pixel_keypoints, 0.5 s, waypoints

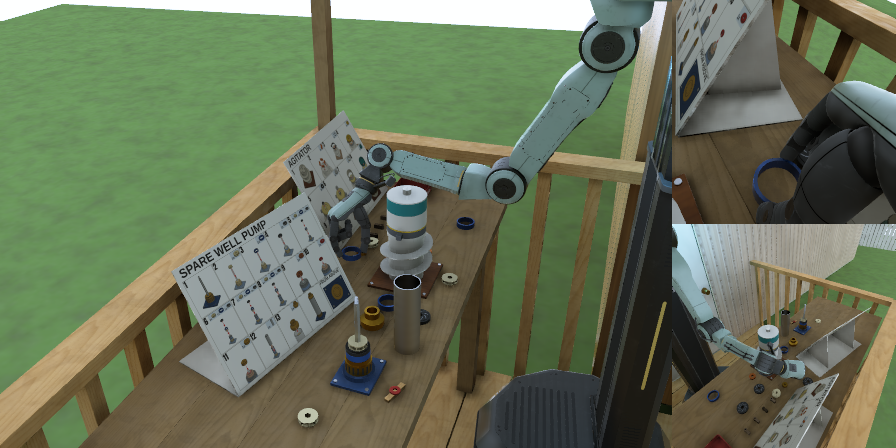R 40 68 1762, 13 98 13, -97 16 -20, 29, tips 19 22 148, 19 88 150, 8 51 82, -13 48 72. Base. Camera 994, -4 -87 -50

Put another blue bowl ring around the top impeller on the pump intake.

R507426448519493448506496449t501513498i502488498m500501495r500501496
